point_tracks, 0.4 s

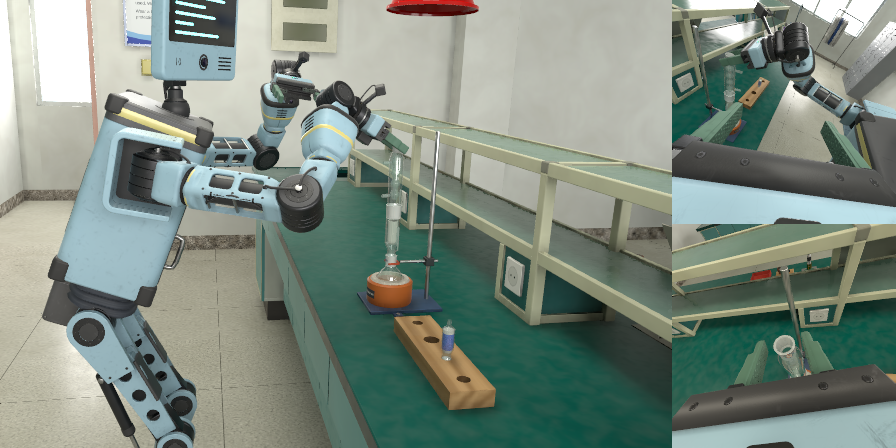R 156 -195 1552, 76 48 45, 37 25 -89, 48. L -95 -337 1695, 29 58 -76, -91 -9 -41, 110. Base. Camera 592, 3 -97 -24
0: (361.7, 119.5, 1.499)
1: (390.7, 143.9, 1.583)
2: (403.1, 147.7, 1.522)
10: (290.2, 82.8, 1.786)
11: (277.9, 96.7, 1.668)
12: (322.0, 104.5, 1.721)
base: (0.000, 0.000, 0.000)

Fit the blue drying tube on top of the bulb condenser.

0: (341.5, 108.9, 1.451)
1: (371.1, 134.7, 1.538)
2: (384.1, 138.2, 1.479)
10: (290.1, 82.9, 1.786)
11: (277.9, 96.7, 1.668)
12: (321.9, 104.6, 1.721)
